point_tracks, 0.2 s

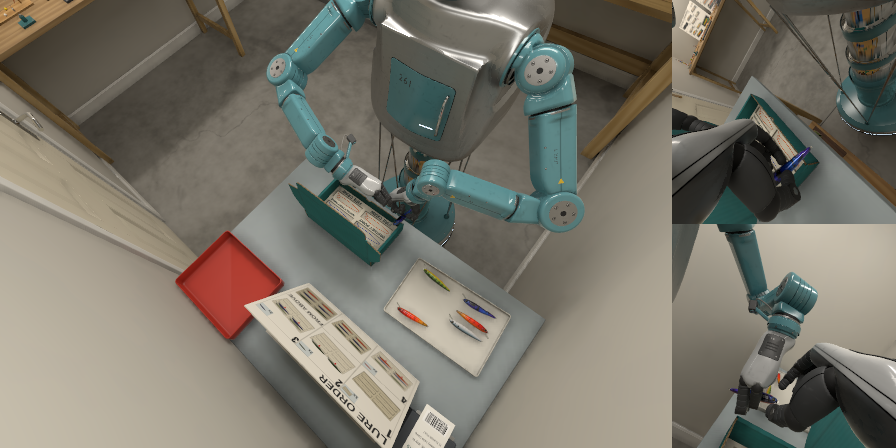R 133 -66 918, 53 48 70, 55 43 -71, 14, tips 15 27 124, 15 67 125, 6 43 74. L 203 -19 970, 17 71 68, 69 41 -60, 4, tips 18 -33 106, 18 -59 108, 6 -44 66. Base. Camera 1005, -11 -40 -91
0: (362.2, 174.9, 0.834)
1: (378.6, 197.3, 0.930)
2: (386.5, 201.9, 0.906)
3: (0.015, 0.027, 0.124)
4: (0.015, 0.067, 0.125)
5: (0.006, 0.043, 0.074)
10: (401.9, 184.5, 0.888)
11: (406.5, 218.1, 0.962)
12: (400.1, 214.9, 0.977)
13: (0.018, -0.033, 0.106)
14: (0.018, -0.059, 0.108)
15: (0.006, -0.044, 0.066)
base: (0.000, 0.000, 0.000)

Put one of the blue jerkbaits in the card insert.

0: (364.2, 177.7, 0.844)
1: (381.2, 199.1, 0.939)
2: (389.3, 203.2, 0.915)
3: (0.015, 0.026, 0.124)
4: (0.015, 0.068, 0.125)
5: (0.006, 0.043, 0.073)
10: (400.2, 176.2, 0.897)
11: (402.7, 211.2, 0.969)
12: (397.5, 208.1, 0.983)
13: (0.018, -0.034, 0.105)
14: (0.019, -0.056, 0.106)
15: (0.006, -0.044, 0.068)
